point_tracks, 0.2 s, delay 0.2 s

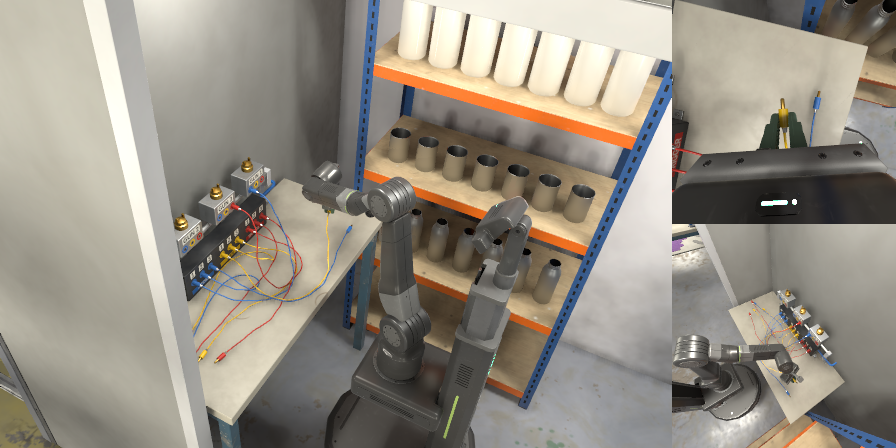R -23 -52 2109, 2 46 89, 99 14 -9, 12. Base. Camera 2256, 4 -75 -66
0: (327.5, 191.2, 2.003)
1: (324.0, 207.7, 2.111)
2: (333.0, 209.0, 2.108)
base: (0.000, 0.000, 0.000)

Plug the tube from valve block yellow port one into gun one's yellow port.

0: (319.6, 183.4, 1.965)
1: (314.2, 201.3, 2.070)
2: (320.0, 200.9, 2.073)
